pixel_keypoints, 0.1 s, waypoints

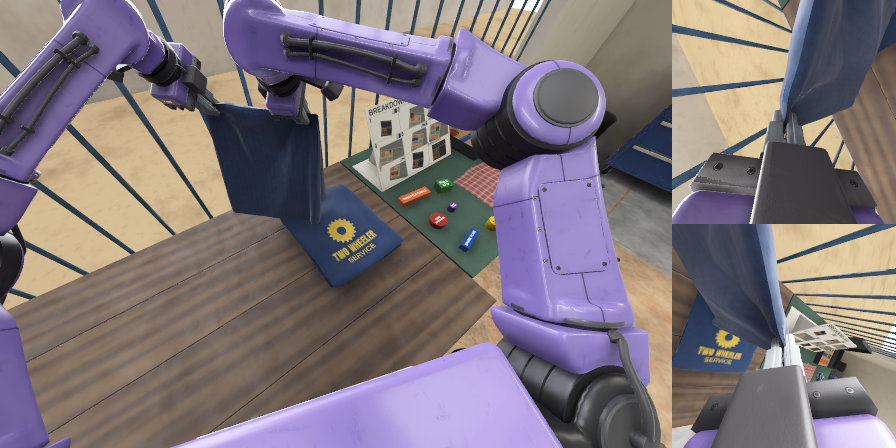R -73 -233 489, 11 1 99, 14 -99 0, 7. L -278 -263 511, 11 1 99, -14 99 0, 8. Base. Head -15 52. Camera 637, 0 -61 -79

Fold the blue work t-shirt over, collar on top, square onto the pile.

R447282455466344466467330466 L325266454372334466374310465 B499500499 E495500
